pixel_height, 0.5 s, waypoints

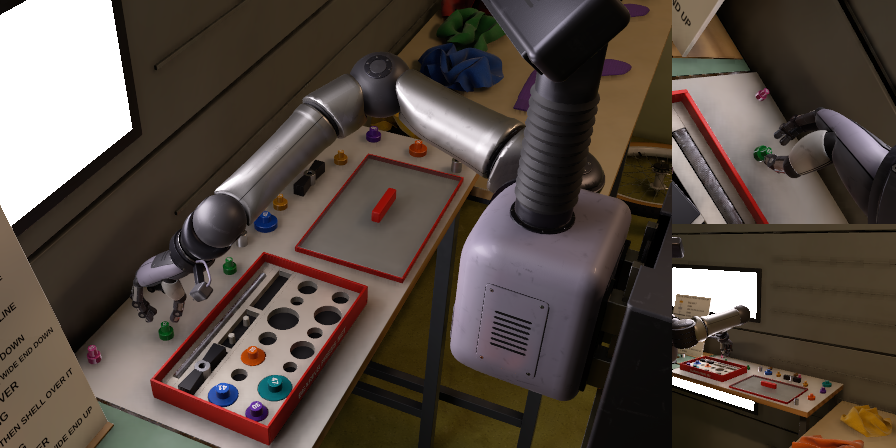R -249 867 904, 0 100 0, -98 0 20, 23, tips 13 22 104, 20 57 105, 6 57 105, -9 34 55. Base. Camera 914, 0 61 79, 100 0 0

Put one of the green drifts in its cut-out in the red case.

R163323025500500500500t500500500i500499500m500500500r500500500 B500500500
